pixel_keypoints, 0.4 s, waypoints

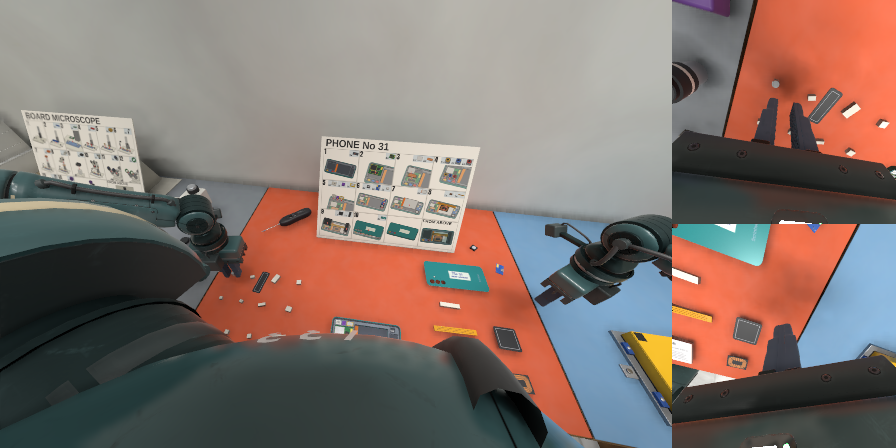R 447 161 484, 0 67 74, 91 -31 28, 0. L -268 124 585, 1 68 73, 100 -2 1, 17. Base. Head 28 47. Camera 558, 0 -68 -73

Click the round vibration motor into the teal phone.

R752567501 L373528533398570527385570527 B500500500
